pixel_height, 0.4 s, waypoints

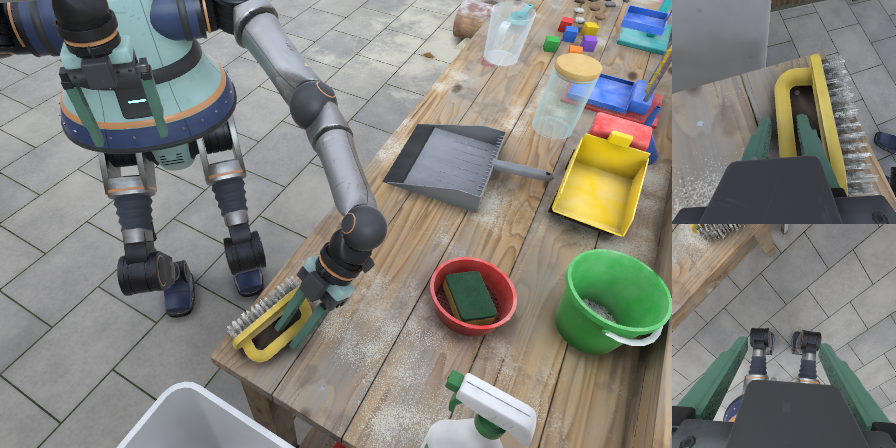R -302 432 559, 0 100 0, -97 0 -25, 80. L -71 701 377, -51 80 -32, -67 -14 72, 28. Camera 731, 1 75 66, 100 -1 0

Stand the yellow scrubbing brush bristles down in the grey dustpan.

R129132299 L289333022501498503500
